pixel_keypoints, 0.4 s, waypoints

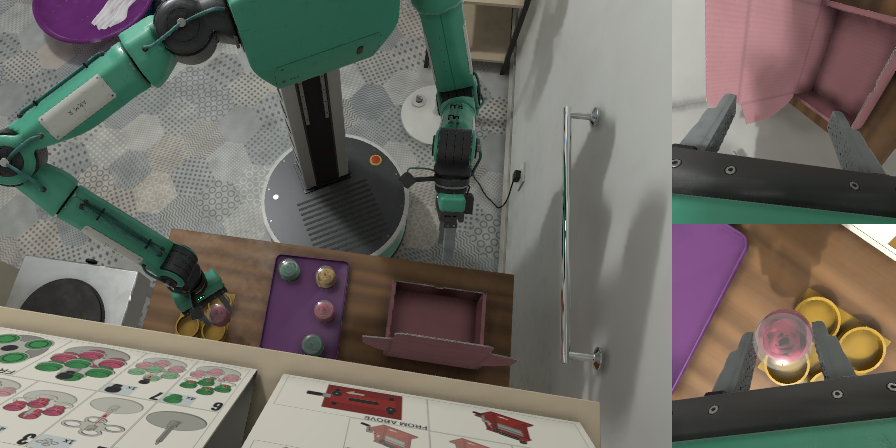R -290 217 1319, 25 61 75, -84 53 -15, 51. L 226 46 1119, -2 94 34, 10 -34 94, 86. Base. Camera 1380, -6 -38 -92

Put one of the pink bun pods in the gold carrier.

R321602509357628508334650508 L613449500 B500500500
